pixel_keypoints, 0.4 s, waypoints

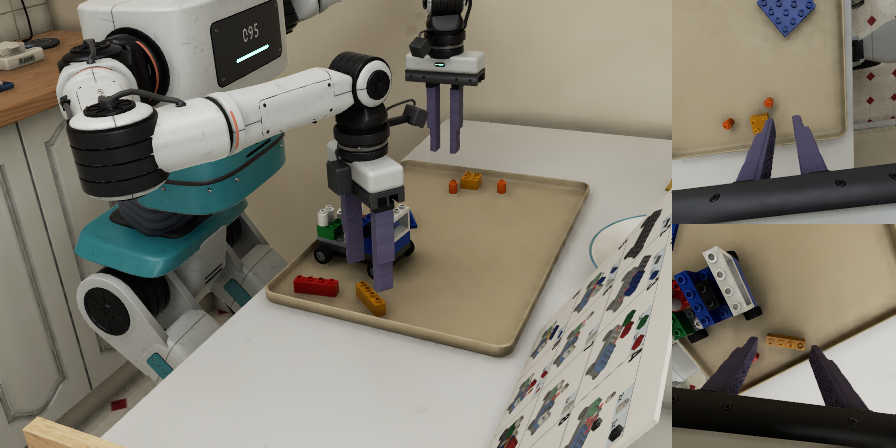R 45 58 976, 7 89 46, 41 39 -82, 74. L 197 -144 1299, 7 89 45, -88 -15 44, 25. Base. Camera 1310, -7 -89 -45

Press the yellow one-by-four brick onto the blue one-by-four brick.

R528466508518561507548609507 L607283500595378500619382500 B500500500
